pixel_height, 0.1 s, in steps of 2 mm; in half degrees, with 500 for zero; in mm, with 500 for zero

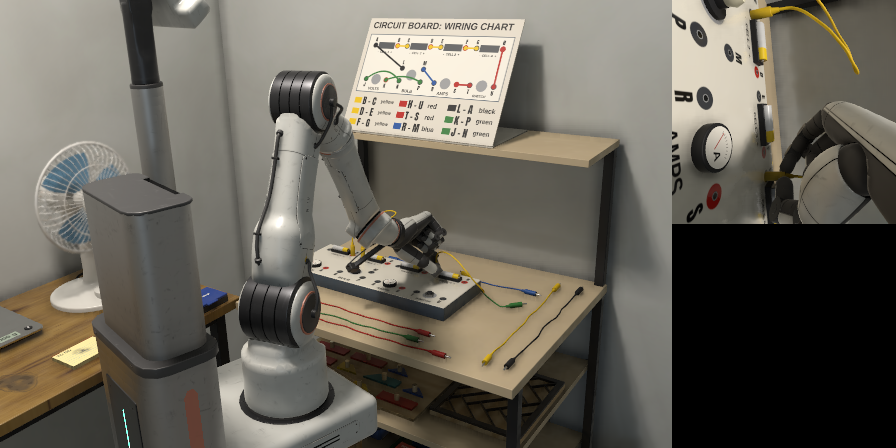R 221 714 1640, 71 70 7, 7 -16 98, 0, tips 23 53 154, 27 79 155, 9 64 89, -15 60 80, -31 60 72. Camera 1519, -2 34 94, 100 5 0

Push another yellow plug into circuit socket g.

R440269399499500500500t504520490i503481489m500500500r500500500l501500500
